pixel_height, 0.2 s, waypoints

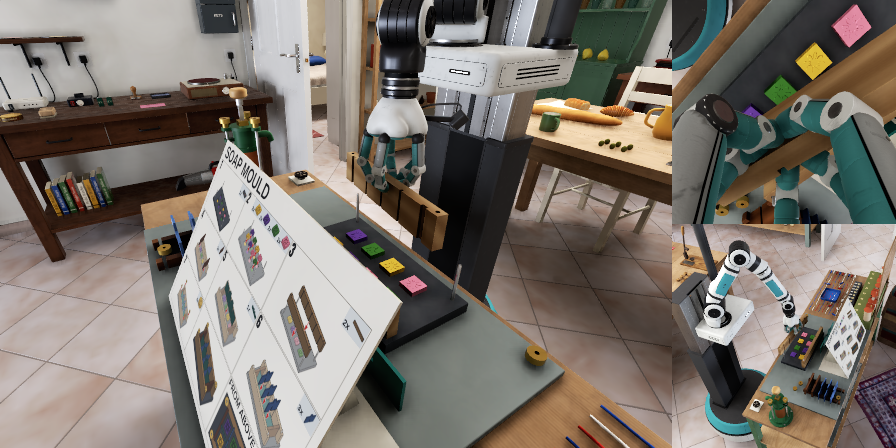R 99 257 564, -2 100 -8, -93 -4 -37, 18, tips 0 -11 139, 11 -11 140, 7 18 142, -9 18 143, -10 -11 140. Base. Camera 441, 0 52 86, 100 0 0

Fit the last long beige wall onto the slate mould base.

R404190176499488500486t500512491i482524480m493465474r511465471l523517478 B500500500
